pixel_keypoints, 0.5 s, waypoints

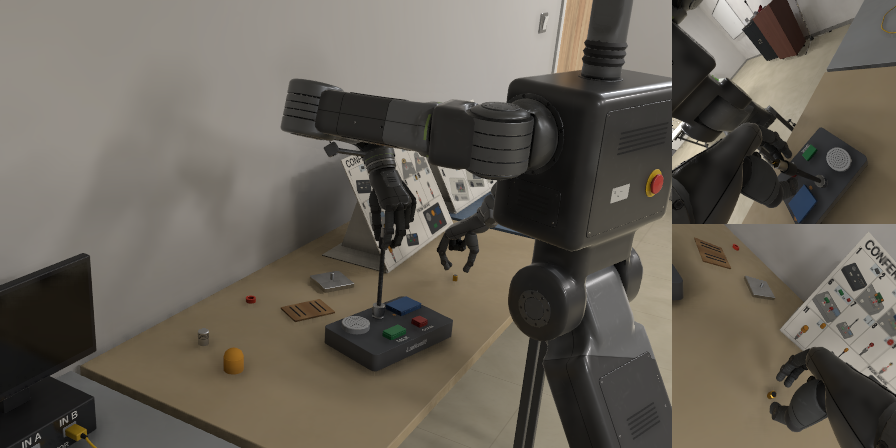R 295 101 1920, -4 94 35, -91 -18 37, 30, tips 15 25 124, 24 70 125, 6 69 125, -10 41 66, -21 39 59. L 96 30 1587, -5 93 35, -43 -34 83, 28, tips 15 -25 124, 24 -68 126, 6 -68 125, -10 -40 66, -22 -39 59. Base. Camera 799, 5 -93 -35

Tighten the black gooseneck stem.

R624491500630563499609556500t500500500i500500500m500500500r500500500l499500499 L551437499535520486558522513t500500500i500500500m500500500r500500500l501500501
